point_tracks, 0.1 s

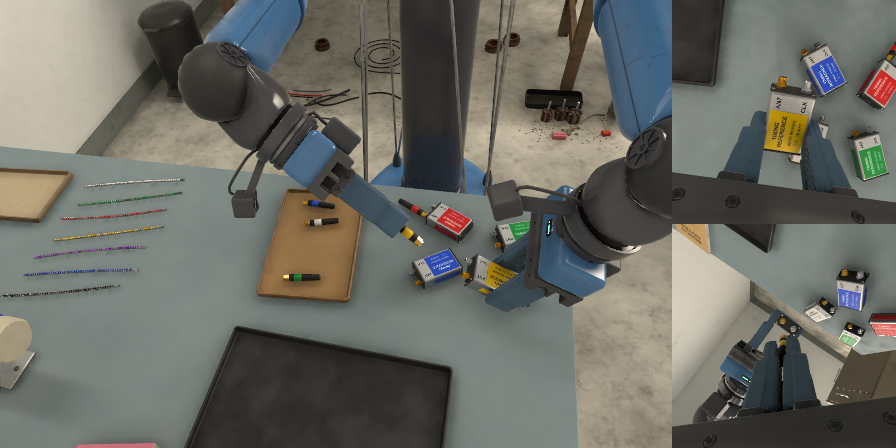R 58 -5 509, 78 60 16, -4 -21 98, 7. L 185 64 527, -29 47 83, 31 -78 54, 34. Camera 542, -12 -63 -77
0: (300.0, 147.3, 0.490)
1: (392.1, 220.9, 0.495)
2: (388.2, 215.7, 0.522)
10: (582.3, 232.2, 0.427)
11: (506.6, 261.6, 0.542)
12: (500.8, 303.1, 0.513)

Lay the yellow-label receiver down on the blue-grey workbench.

0: (298.1, 148.6, 0.504)
1: (381.6, 226.3, 0.511)
2: (384.9, 217.4, 0.528)
10: (573.3, 239.4, 0.428)
11: (509.0, 284.4, 0.535)
12: (507.1, 300.0, 0.524)
